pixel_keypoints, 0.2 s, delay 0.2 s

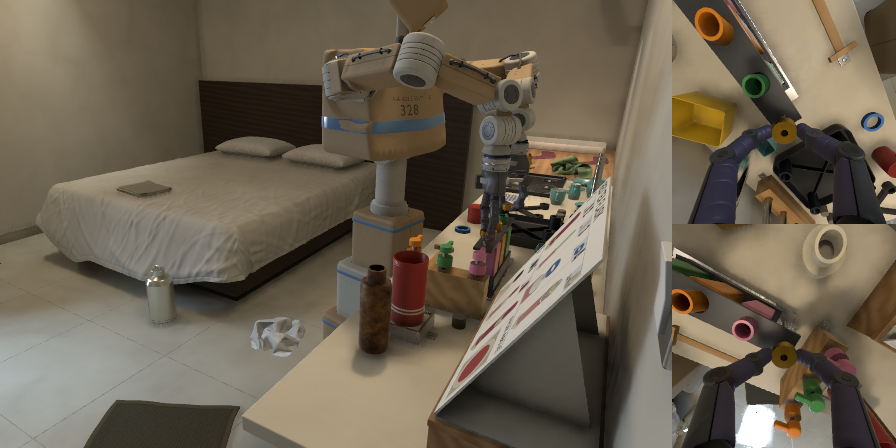R 359 15 1088, -2 94 33, -8 33 -94, 23, tips 0 -20 145, 0 19 146. L 488 -56 1297, -2 94 33, -47 -30 83, 23, tips 0 21 146, 0 -19 146. Base. Camera 544, 1 -94 -33

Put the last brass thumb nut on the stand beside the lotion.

R654441502647510496649517509t500513495i500483494 L676412500666472496674476505t500488496i500518493 B500500500
